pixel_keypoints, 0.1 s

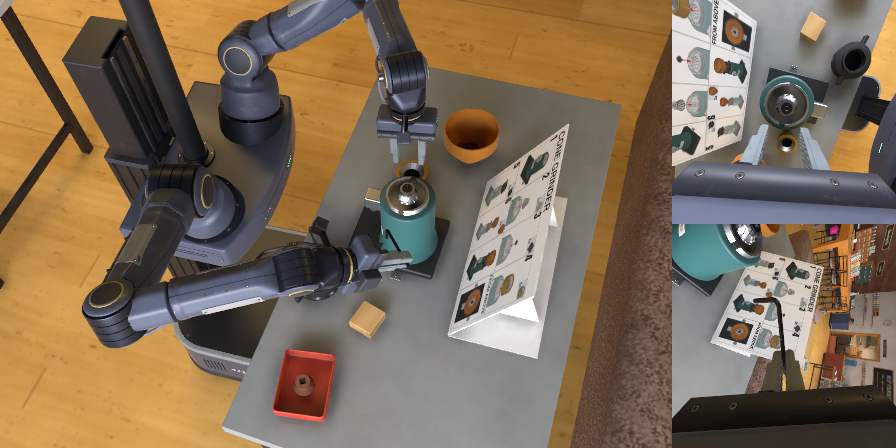R 122 64 1348, 84 -6 55, 38 -66 -65, 4. L 147 -136 1494, 11 60 80, -97 -10 21, 40. Base. Camera 1503, -9 -54 -84

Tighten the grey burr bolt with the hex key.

R532534497587540491591532493 L569294501557368493590366494 B500500500
